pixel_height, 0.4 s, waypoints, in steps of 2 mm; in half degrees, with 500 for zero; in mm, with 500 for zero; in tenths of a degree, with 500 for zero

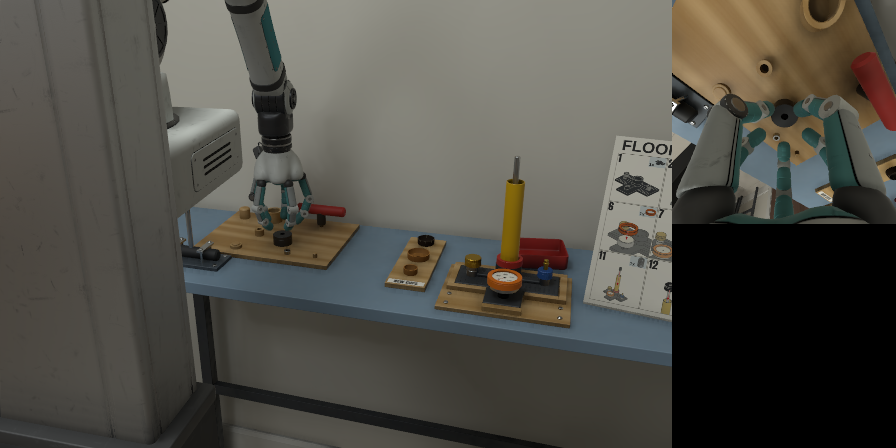R -124 531 1317, 0 100 0, 90 0 -43, 48, tips 0 -32 147, 31 -10 146, 19 26 147, -19 26 146, -31 -10 147. Base. Camera 1356, -1 38 92, 100 2 0

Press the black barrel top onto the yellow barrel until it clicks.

R281218413500500500501t500500500i500500500m500500500r500500500l499499500 B500501500
